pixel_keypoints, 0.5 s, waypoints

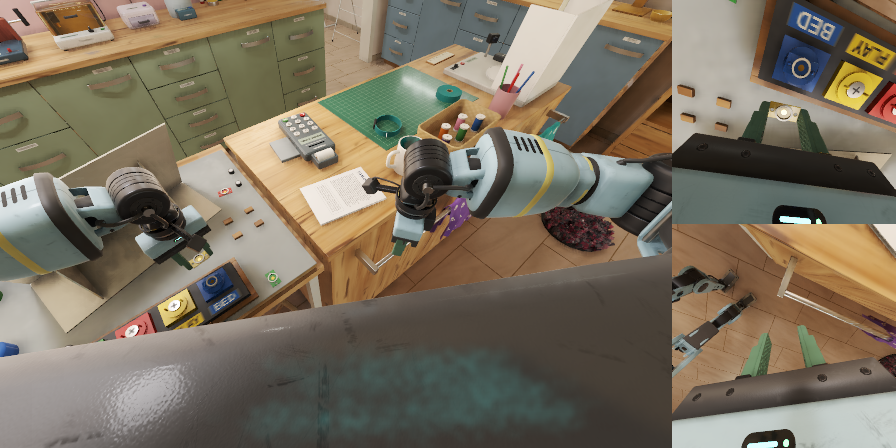R 139 39 560, 0 59 81, 27 -78 57, 38. L -313 75 575, 0 58 82, -70 59 -41, 40. Base. Head -9 54. Camera 599, 0 -59 -81

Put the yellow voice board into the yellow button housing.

R575472499 L293565372320615399344591392 B500500500
